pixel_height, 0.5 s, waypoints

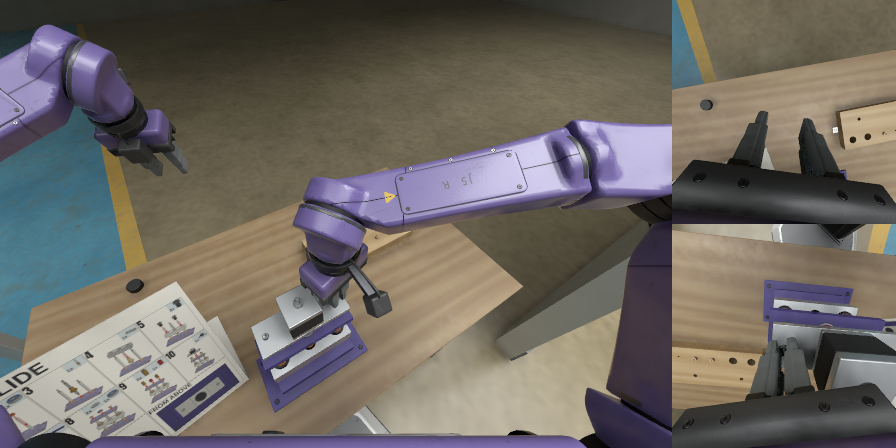R -2 421 193, 0 100 1, -69 0 -73, 9. L -332 318 418, -6 94 34, 99 0 17, 38. Base. Head 0 50. Camera 702, 0 77 64, 100 0 0

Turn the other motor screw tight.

R334294280500646501497 L169165384 B500500500
